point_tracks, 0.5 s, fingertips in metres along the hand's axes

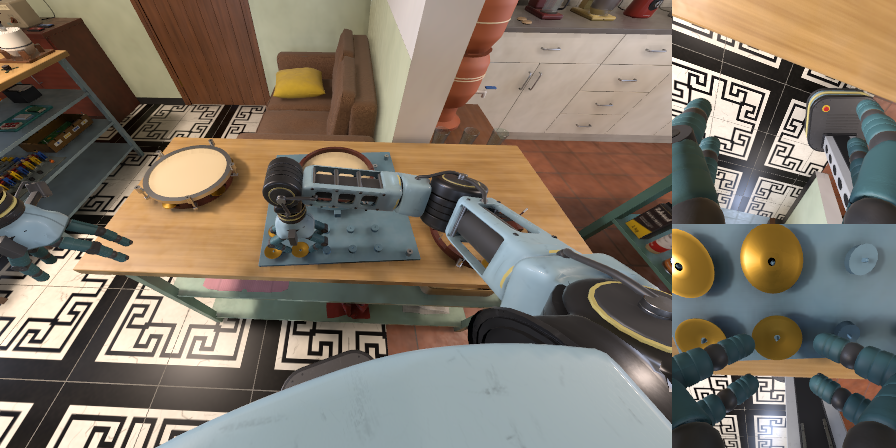R -88 56 575, 2 59 81, 100 -3 0, 39, tips 18 -27 112, 19 28 112, -19 28 112, -19 -28 112. L -491 66 437, 0 58 81, 95 -24 18, 112, tips 19 66 131, 19 -66 131, -19 -66 131, -19 66 131. Base. Head -18 54. Camera 548, 0 -58 -82
0: (292.7, 216.5, 0.477)
1: (289.0, 245.4, 0.574)
2: (312.1, 244.6, 0.575)
3 thumb: (0.018, -0.027, 0.112)
4 index: (0.019, 0.028, 0.112)
5 middle: (-0.019, 0.028, 0.112)
6 ring: (-0.019, -0.028, 0.112)
10: (10.9, 220.7, 0.339)
11: (121.2, 248.0, 0.449)
12: (43.3, 266.3, 0.425)
13 thumb: (0.019, 0.066, 0.131)
14 index: (0.019, -0.066, 0.131)
15 middle: (-0.019, -0.066, 0.131)
16 ring: (-0.019, 0.066, 0.131)
base: (0.000, 0.000, 0.000)
head: (-0.307, 0.951)

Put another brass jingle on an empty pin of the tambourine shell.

0: (291.5, 218.4, 0.484)
1: (287.4, 246.7, 0.580)
2: (310.3, 245.6, 0.582)
3 thumb: (0.018, -0.028, 0.111)
5 middle: (-0.019, 0.029, 0.112)
10: (11.5, 220.5, 0.339)
11: (121.5, 247.9, 0.448)
12: (43.6, 266.2, 0.425)
